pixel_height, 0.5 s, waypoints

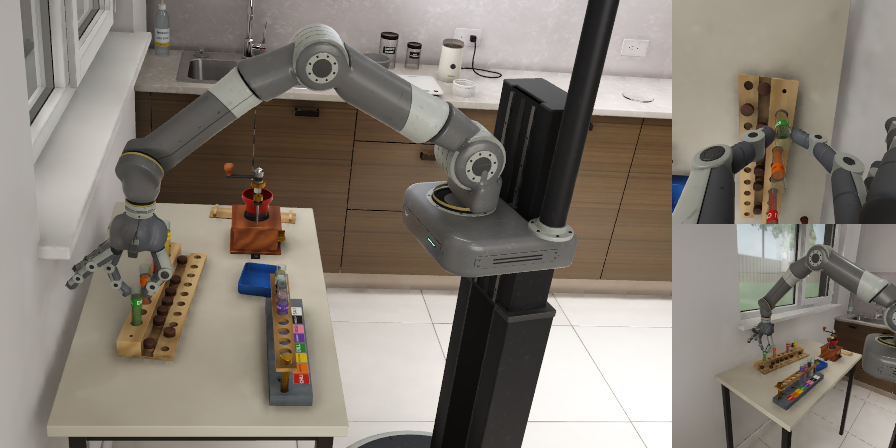R -333 929 1462, -6 100 -1, -100 -6 -3, 21, tips 0 -24 176, 30 123 158, 0 20 178, -30 125 157. Base. Camera 1059, 4 45 89, 100 -9 0

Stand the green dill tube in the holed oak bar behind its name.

R135284135500500500482t500511497i500486511m500483494r500484512 B500500500
